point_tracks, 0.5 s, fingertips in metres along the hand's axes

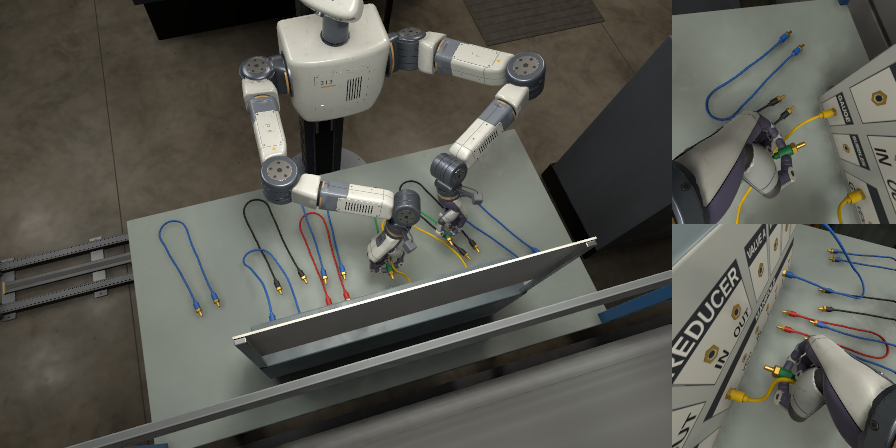R 152 128 1318, 37 64 67, -92 32 21, 2, tips 17 35 105, 18 60 108, 6 46 62, -10 43 55, -22 42 50. L 306 39 1350, -35 86 38, -75 -2 -66, 3, tips 19 -33 107, 18 -56 109, 6 -46 62, -10 -43 56, -22 -42 51. Base. Camera 1350, 2 -39 -92
0: (376.1, 242.8, 1.238)
1: (393.7, 268.3, 1.316)
2: (386.0, 270.7, 1.320)
3 thumb: (0.017, 0.035, 0.105)
4 index: (0.018, 0.060, 0.108)
5 middle: (0.006, 0.046, 0.062)
6 ring: (-0.010, 0.043, 0.055)
7 little: (-0.022, 0.042, 0.050)
10: (462.4, 199.6, 1.304)
11: (440.7, 236.7, 1.342)
12: (445.7, 236.7, 1.357)
13 thumb: (0.019, -0.033, 0.107)
14 index: (0.018, -0.056, 0.109)
15 middle: (0.006, -0.046, 0.062)
16 ring: (-0.010, -0.043, 0.056)
17 little: (-0.022, -0.042, 0.051)
base: (0.000, 0.000, 0.000)

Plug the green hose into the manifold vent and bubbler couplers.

0: (373.1, 263.0, 1.267)
1: (391.6, 286.1, 1.344)
2: (385.0, 288.2, 1.349)
3 thumb: (0.019, 0.045, 0.101)
4 index: (0.020, 0.049, 0.102)
5 middle: (0.006, 0.046, 0.063)
6 ring: (-0.010, 0.044, 0.055)
7 little: (-0.021, 0.042, 0.051)
10: (455.8, 221.2, 1.284)
11: (431.0, 256.0, 1.326)
12: (435.3, 256.0, 1.340)
13 thumb: (0.021, -0.053, 0.094)
14 index: (0.023, -0.035, 0.092)
